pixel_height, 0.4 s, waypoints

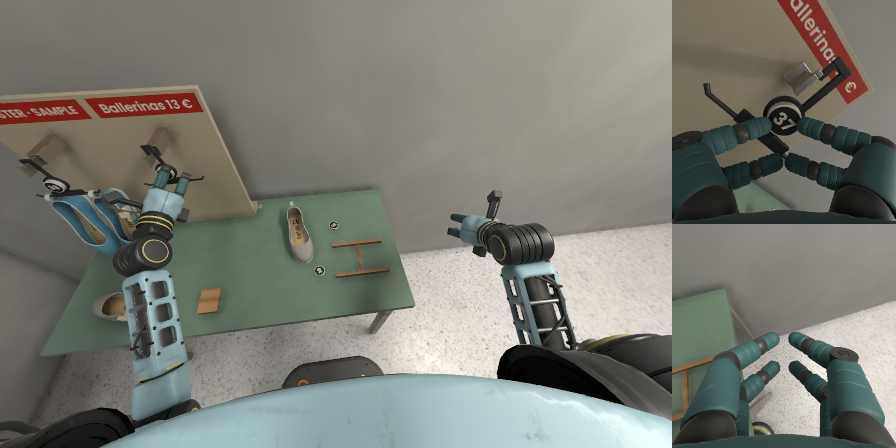R 340 486 349, 13 71 70, 98 0 -18, 8, tips 19 -12 131, 19 12 131, -19 13 131, -19 -12 131. L -391 372 415, -14 -2 99, 66 -75 8, 21, tips 19 19 110, 19 -19 109, -19 -8 104, -19 9 104. Base. Camera 687, 0 81 59, 100 0 0

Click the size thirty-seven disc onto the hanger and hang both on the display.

R462224202500500500499t500500500i500500500m500500500r500499500 L170172315501500498486t500493495i500512492m500500500r500499500
